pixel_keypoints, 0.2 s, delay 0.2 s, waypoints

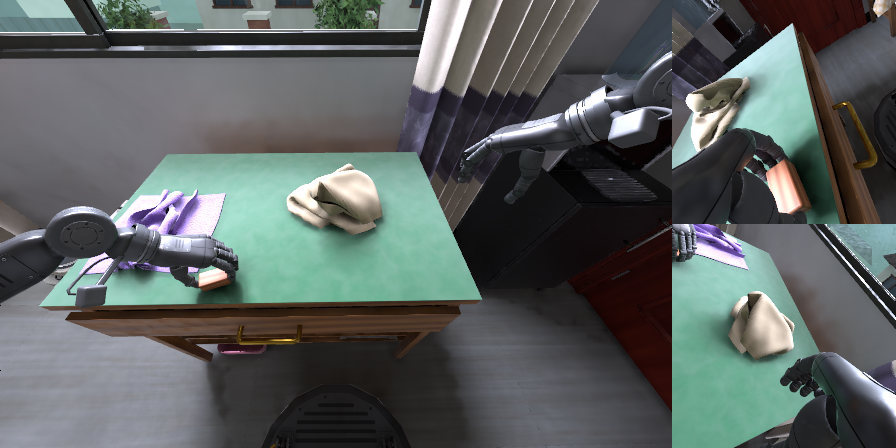R 285 -73 423, 0 65 76, -71 -53 46, 69, tips 15 5 125, 21 89 126, 4 89 125, -12 90 122, -27 91 108. L -270 121 495, 0 65 76, -94 25 -21, 55, tips 15 -13 124, 21 -83 126, 4 -83 126, -13 -77 122, -27 -79 109. Base. Head 0 39. Camera 632, 0 -65 -76

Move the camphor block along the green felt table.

R691346500676459496625425503t500500500i500500500m500500500r500500500l500501500 L350534501358589500397572502t500502500i500498500m500499500r500498500l500497500 B500500500 E503499
